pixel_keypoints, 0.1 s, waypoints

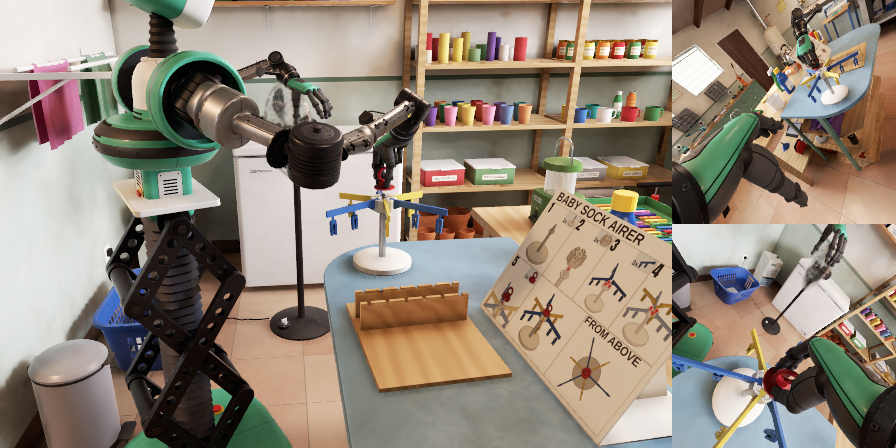R 118 -107 1316, 0 94 35, -32 -33 89, 19, tips 15 28 124, 23 61 126, 6 63 123, -11 43 56, -22 42 51. L -84 -335 1701, 20 96 18, -75 3 67, 96, tips 15 12 123, 21 -106 124, 4 -106 125, -13 -107 122, -28 -104 102. Base. Camera 585, -1 -94 -35

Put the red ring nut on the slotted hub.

R548365502548439507545435498t503522493i497482493m500495498r500500500l500500500 L465284499460345499486336499 B500500500
